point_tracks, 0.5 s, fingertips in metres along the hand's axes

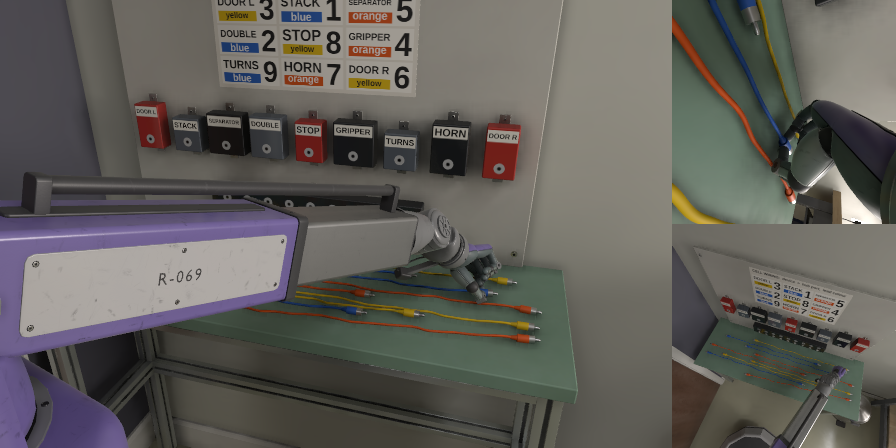R 286 137 1036, 58 80 15, 31 -39 87, 0, tips 17 37 104, 19 60 103, 6 33 80, -8 30 72, -17 30 63. Base. Camera 1367, -1 -91 -42
0: (451.2, 244.9, 1.018)
1: (485.2, 298.0, 1.027)
2: (486.0, 292.7, 1.044)
3 thumb: (0.017, 0.037, 0.104)
4 index: (0.019, 0.060, 0.103)
5 middle: (0.006, 0.033, 0.080)
6 ring: (-0.008, 0.030, 0.072)
7 little: (-0.017, 0.030, 0.063)
base: (0.000, 0.000, 0.000)

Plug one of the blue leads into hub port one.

0: (444.7, 237.2, 1.015)
1: (478.9, 290.6, 1.024)
2: (479.8, 285.3, 1.042)
3 thumb: (0.019, 0.045, 0.098)
4 index: (0.021, 0.050, 0.098)
5 middle: (0.007, 0.031, 0.073)
6 ring: (-0.008, 0.028, 0.066)
7 little: (-0.016, 0.031, 0.058)
